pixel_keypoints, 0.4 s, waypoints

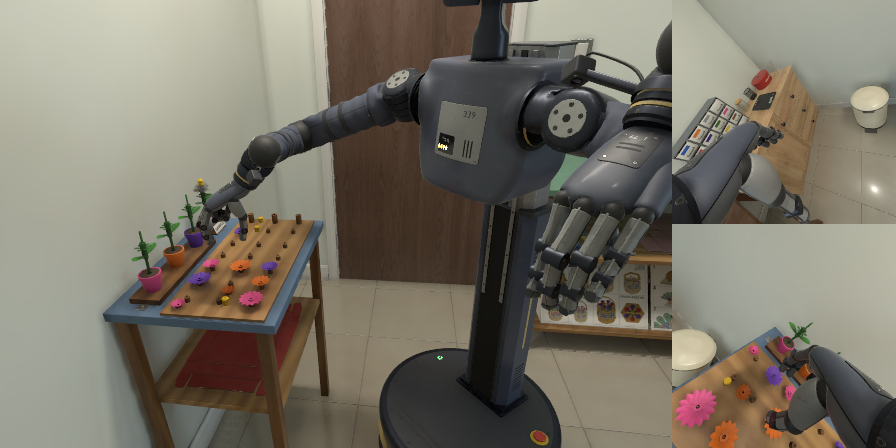R -256 29 999, 1 91 42, -99 6 -9, 59, tips 14 10 125, 24 83 125, 6 84 126, -10 40 66, -21 40 60. L 235 44 415, 5 90 43, 85 -26 46, 96, tips 15 12 123, 21 -106 124, 4 -106 125, -13 -107 122, -28 -104 102. Base. Camera 588, -5 -90 -43

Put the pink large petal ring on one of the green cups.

R406505450428576450396579454t500500500i500500500m500500500r500500500l500500500 L766385500 B500500500
